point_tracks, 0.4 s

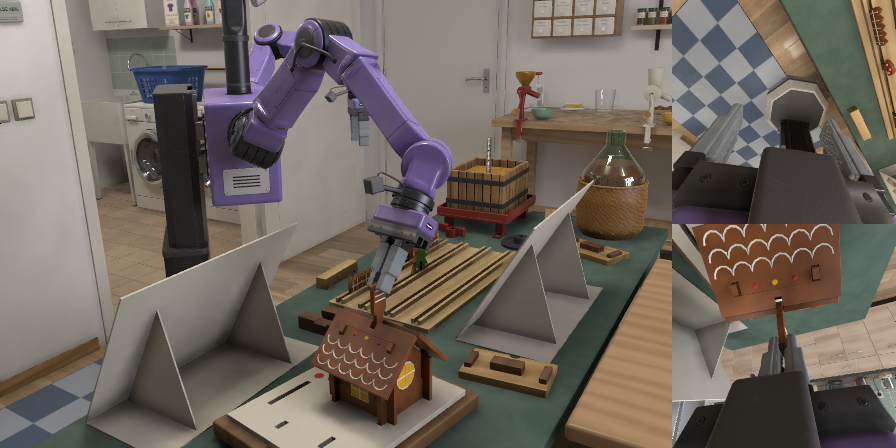R 70 93 1003, -38 92 -14, 71 19 -68, 8. L 71 -252 1889, 4 96 29, 19 27 -94, 94. Camera 625, -4 -96 -29
0: (406.7, 212.8, 1.020)
1: (372.8, 279.9, 1.012)
2: (386.2, 284.3, 0.993)
10: (357.5, 97.5, 1.854)
11: (363.2, 141.3, 1.835)
12: (354.6, 135.6, 1.942)

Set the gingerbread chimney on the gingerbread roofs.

0: (406.9, 225.2, 1.025)
1: (373.0, 292.0, 1.018)
2: (386.7, 296.7, 0.998)
10: (357.5, 97.6, 1.854)
11: (363.1, 141.4, 1.834)
12: (354.5, 135.7, 1.942)
